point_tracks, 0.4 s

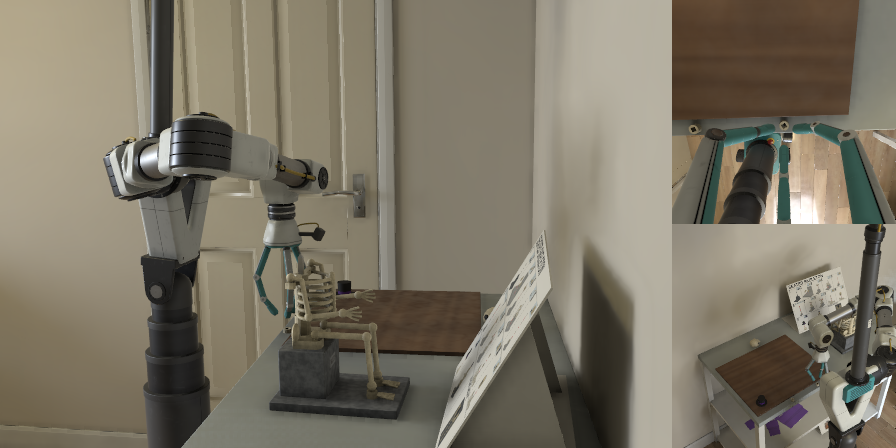R -111 188 1617, 2 99 15, -67 13 -73, 31, tips 0 -22 199, 18 11 199, -19 11 199. Camera 485, -3 -99 -16
0: (282.2, 255.4, 1.599)
1: (292.5, 306.9, 1.635)
2: (275.6, 311.9, 1.598)
3: (0.000, -0.022, 0.199)
4: (0.018, 0.011, 0.199)
5: (-0.019, 0.011, 0.199)

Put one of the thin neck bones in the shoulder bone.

0: (282.7, 272.1, 1.604)
1: (293.0, 323.1, 1.641)
2: (276.2, 328.4, 1.604)
4: (0.019, 0.011, 0.199)
5: (-0.019, 0.011, 0.200)
